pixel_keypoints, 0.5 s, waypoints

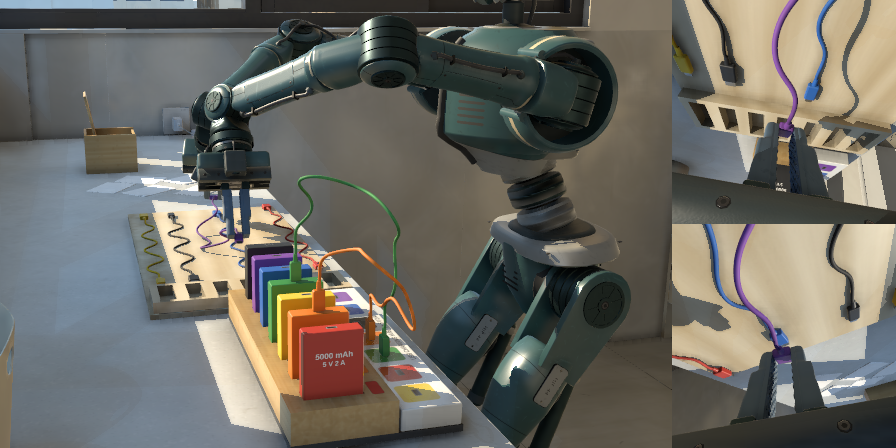R -235 -62 1718, -10 64 76, -99 -5 -9, 15. L -149 8 1360, 11 94 -32, 98 -5 19, 12. Base. Camera 431, 1 -97 -25

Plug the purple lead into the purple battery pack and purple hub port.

R428344502434434477425432482 L467303460475421502463422504
